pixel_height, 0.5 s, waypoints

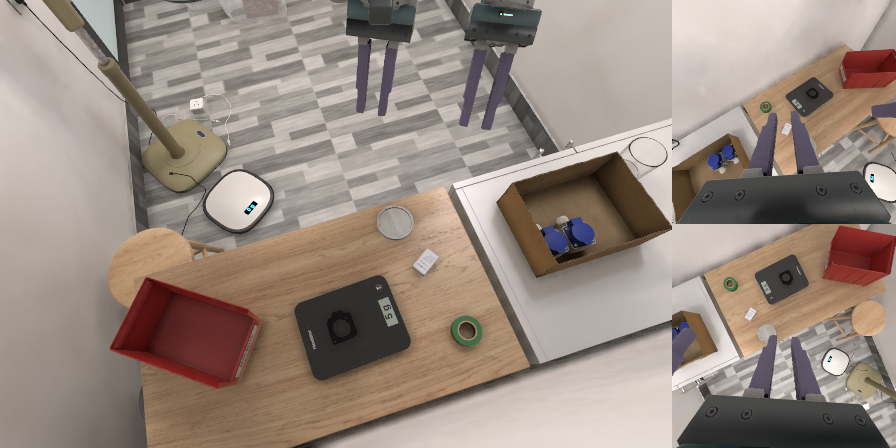R 29 432 370, -8 93 -35, -97 0 23, 20. L 175 433 337, -16 69 -71, -97 0 23, 20. Camera 838, -5 92 39, 100 6 0

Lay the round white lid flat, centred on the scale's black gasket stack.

R369152279 L454165279
